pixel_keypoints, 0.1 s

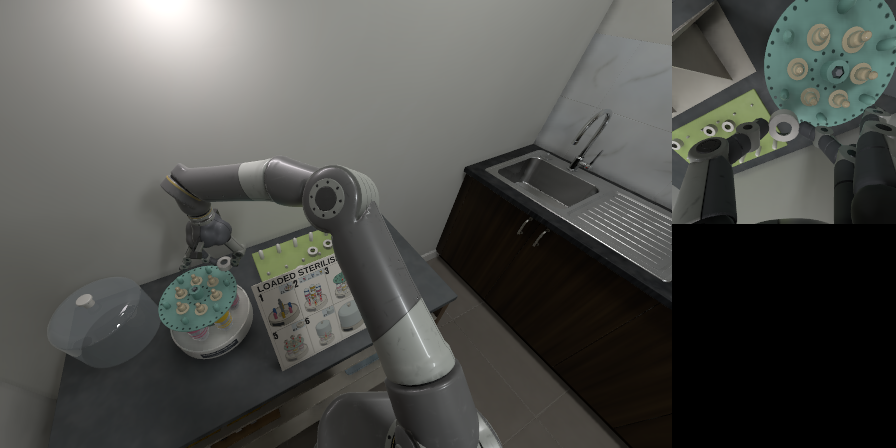R -340 110 812, 0 71 71, -100 -3 3, 39, tips 0 -32 176, 30 109 170, 0 30 178, -30 105 171. Base. Camera 906, 0 -71 -70

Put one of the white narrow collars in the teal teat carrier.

R358530447381570454366570452t500505499i500502499m500493498r500496502 B500500500
